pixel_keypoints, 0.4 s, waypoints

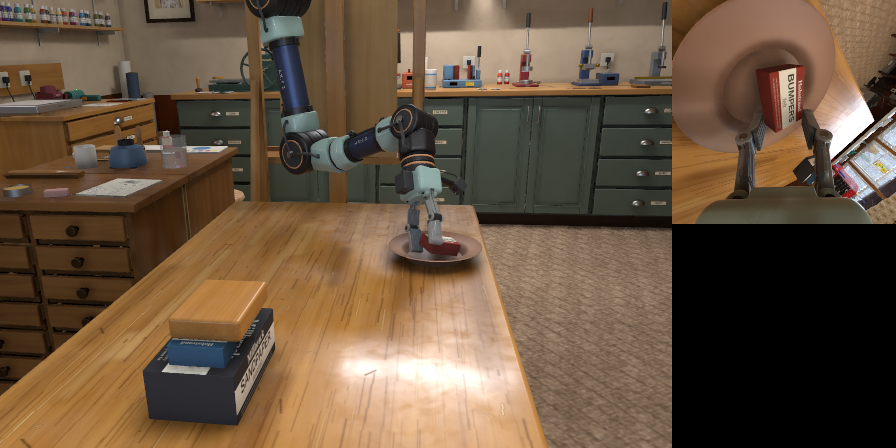R 163 31 1031, 5 95 -30, 48 -29 -83, 46. Base. Camera 378, -2 -95 -30

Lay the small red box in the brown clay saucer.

R582433500575532506601515495 B500500500
